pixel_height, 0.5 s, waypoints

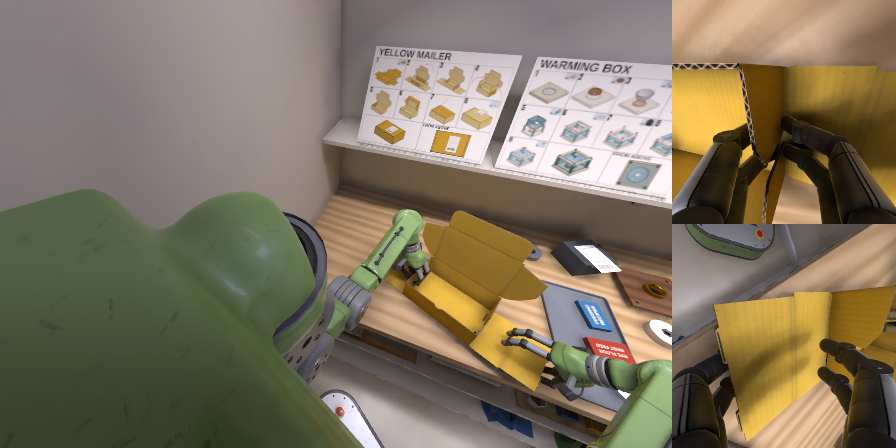R 510 699 167, -35 85 41, -55 -53 65, 80, tips 18 -48 146, 18 48 147, -18 48 147, -18 -48 147. L 287 726 420, 29 94 -21, -60 34 72, 0, tips 19 2 143, 18 -10 146, -18 -7 145, -18 5 144. Base. Head 54 46. Camera 746, 0 72 69, 100 0 0

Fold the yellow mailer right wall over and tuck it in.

R521352057500500500501t500500501i500501500m500500500r500500500 L415280010541498535500t500476483i500541471m500542466r500462471 B500500500
